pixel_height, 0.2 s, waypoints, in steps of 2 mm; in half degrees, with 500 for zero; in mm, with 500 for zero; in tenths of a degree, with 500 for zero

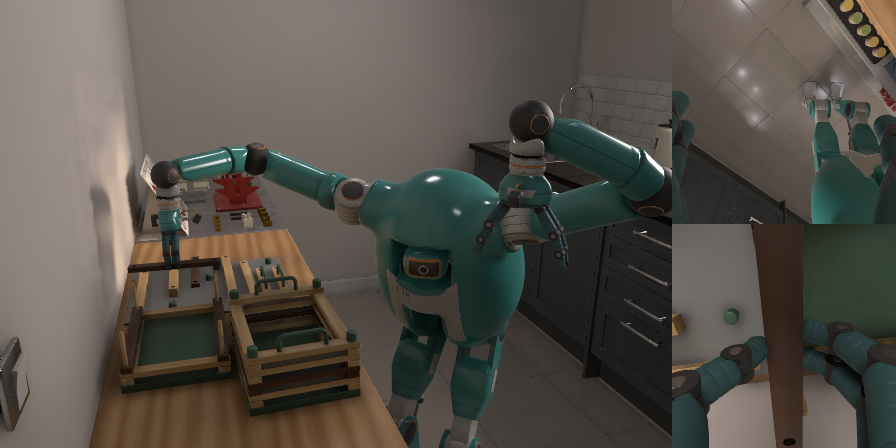R -440 572 1464, 1 100 -5, 17 -5 -98, 20, tips 0 -18 144, 12 18 146, -12 18 146. L 324 383 998, 0 100 0, -84 0 55, 126, tips 0 75 145, 12 -74 147, -12 -74 147. Base. Camera 1552, -1 31 95, 100 2 0

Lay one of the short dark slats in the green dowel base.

R173265487500492500485t500528487i500477490m500476490 L519251584 B500500500
